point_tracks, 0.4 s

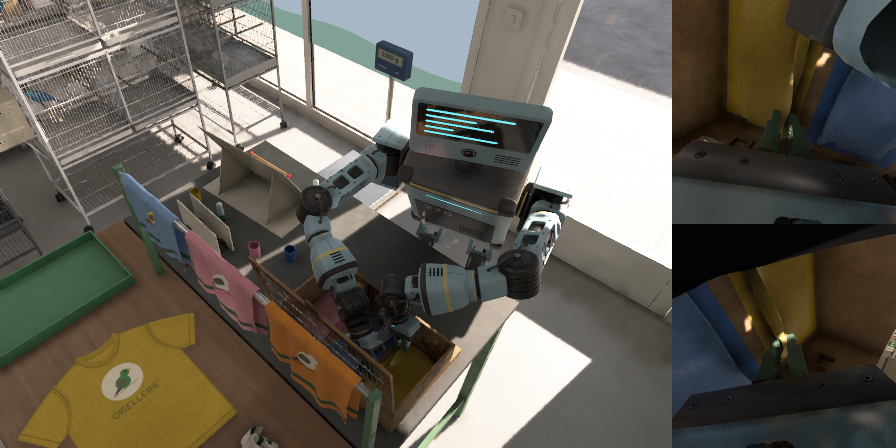R 103 408 1291, 29 95 7, 53 -10 -84, 11. L 188 344 1350, 19 81 55, -70 -28 66, 12. Base. Camera 1242, 0 -70 -72
0: (360.8, 333.1, 1.282)
1: (370.1, 374.2, 1.304)
2: (377.0, 376.1, 1.278)
10: (396.9, 315.4, 1.283)
11: (397.6, 343.0, 1.360)
12: (406.5, 348.1, 1.339)
base: (0.000, 0.000, 0.000)

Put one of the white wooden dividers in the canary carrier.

0: (360.4, 331.9, 1.279)
1: (368.3, 372.6, 1.307)
2: (378.2, 375.3, 1.269)
10: (396.9, 314.8, 1.282)
11: (396.0, 341.5, 1.363)
12: (408.2, 348.4, 1.334)
